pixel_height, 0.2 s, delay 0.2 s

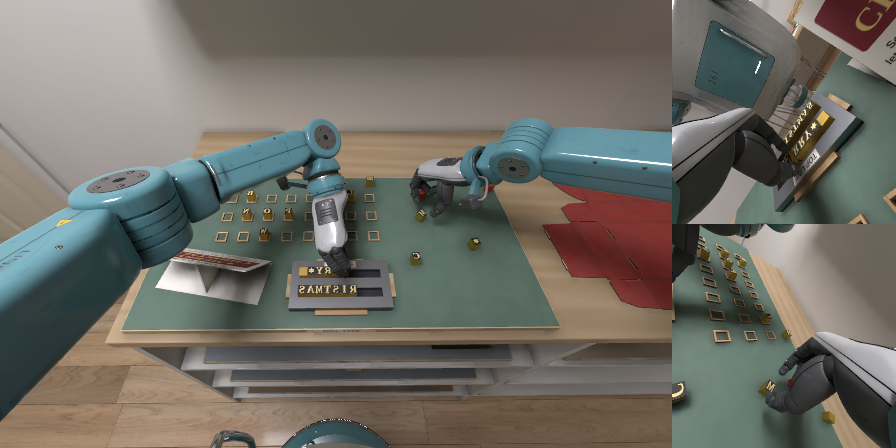R 188 452 410, 0 100 0, -59 0 81, 18, tips 15 24 124, 16 70 126, 6 44 74. L 14 467 272, 32 93 -18, -1 19 98, 5, tips 15 -33 124, 16 -60 125, 6 -45 64. Base. Head 0 52. Camera 519, 0 78 62, 100 0 0

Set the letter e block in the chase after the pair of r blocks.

R425204067500500500501t500500500i500500500m500500500 L342269045520500501495t502494499i501506498m500500500 B500500500 E499500
